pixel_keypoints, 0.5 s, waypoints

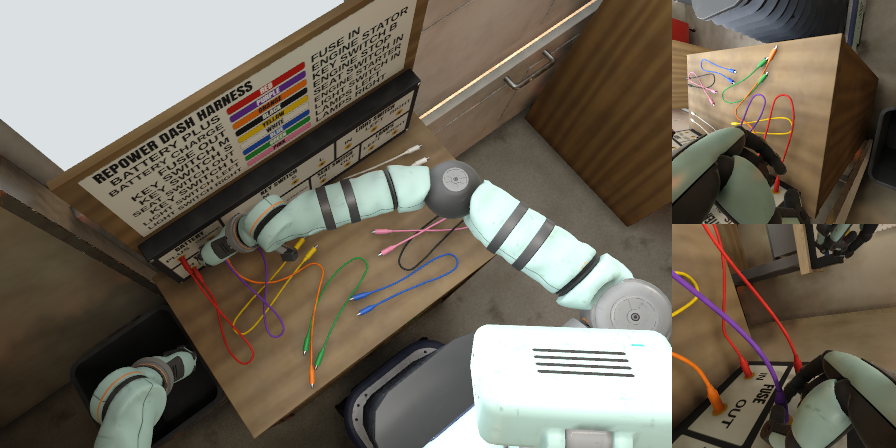R -227 39 989, -31 -15 94, -80 57 -18, 0, tips 17 30 89, 15 48 92, 6 37 53. L -290 223 883, -58 -3 81, -81 16 -57, 10, tips 15 -23 90, 15 -56 91, 5 -36 62. Base. Camera 1075, 0 -31 -95

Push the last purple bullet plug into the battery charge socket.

R385543505382521504376527505t499515491i504483488m500501499 L352725501317702499337692502t500500500i500500500m500500500 B500500500
